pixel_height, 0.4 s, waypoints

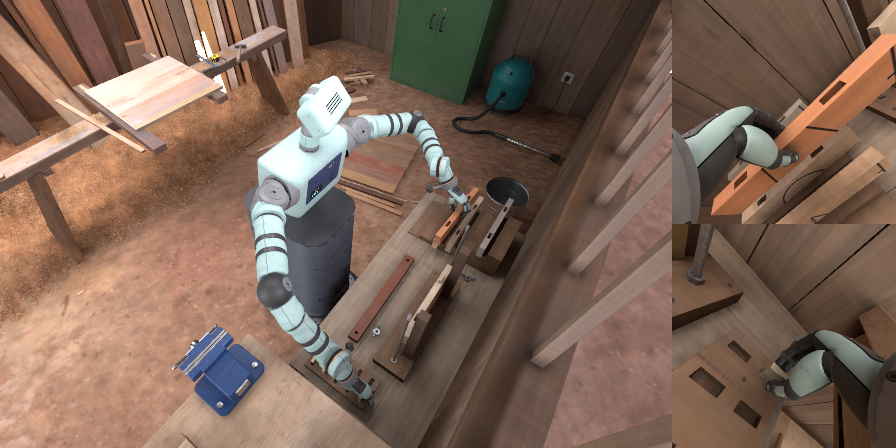R 85 1242 322, 0 100 0, 80 -1 -59, 22, tips 12 22 105, 18 56 106, 4 57 105. L 471 1078 946, 10 99 -8, -80 12 59, 18, tips 12 -30 105, 17 -60 104, 4 -60 105. Base. Camera 1286, 0 77 64, 100 0 0

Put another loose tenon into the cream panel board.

R361394044500500500484t501509500i500492500m500492500 L456211209501500500486t500487496i500507498m500506498 B500500500
